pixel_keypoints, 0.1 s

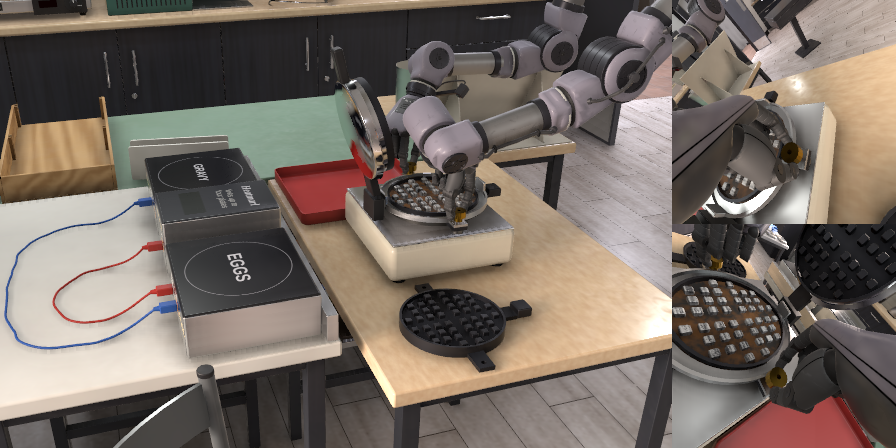R 153 -129 1622, 1 89 45, -63 36 -69, 12, tips 14 28 125, 22 67 126, 5 44 74, -11 40 66, -27 37 59. L 223 -28 1422, 0 89 46, -55 38 -75, 12, tips 15 -27 124, 22 -65 126, 5 -43 74, -11 -40 66, -27 -37 59. Base. Camera 747, 0 -89 -45

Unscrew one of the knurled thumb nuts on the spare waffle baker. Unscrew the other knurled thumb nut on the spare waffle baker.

R573327500575406498566411502t501502500i499497500m500500500r500500500l500500500 L623386500617478503622473496t500494498i499507498m500500499r500500499l500500500 B500500500
